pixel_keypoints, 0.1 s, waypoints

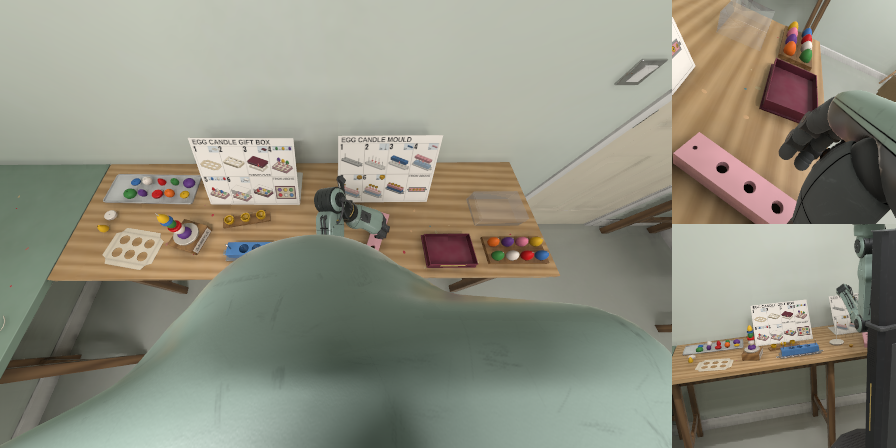R 114 3 838, 3 27 96, 98 19 -8, 81, tips 19 6 149, 27 106 150, 5 106 150, -16 107 145. Base. Camera 1714, 0 -44 -90

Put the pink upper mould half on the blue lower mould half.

R542484551526498541549506539t500501500i500499500m500500500r500499500 B500500500
